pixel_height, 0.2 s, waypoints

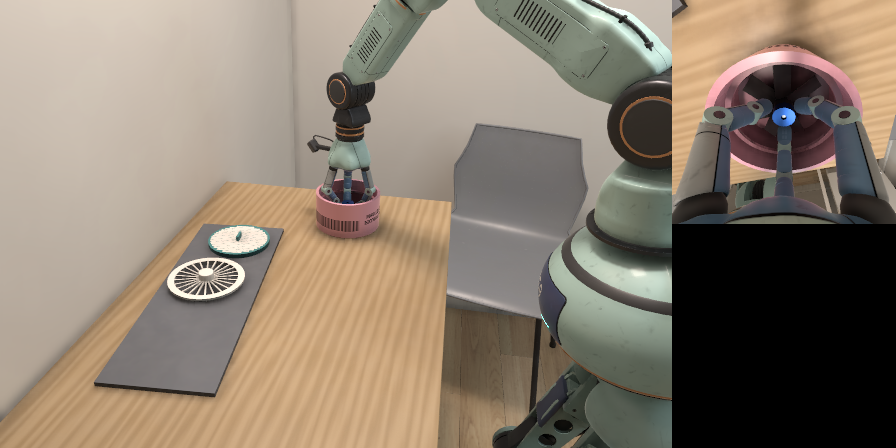R 32 542 1138, 0 100 0, 87 0 50, 30, tips 0 -24 146, 21 10 146, -19 12 146. Base. Camera 598, 0 46 89, 100 -1 0

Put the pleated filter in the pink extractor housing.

R347201056500500500504t500499500i502503500m498501500 B500500500
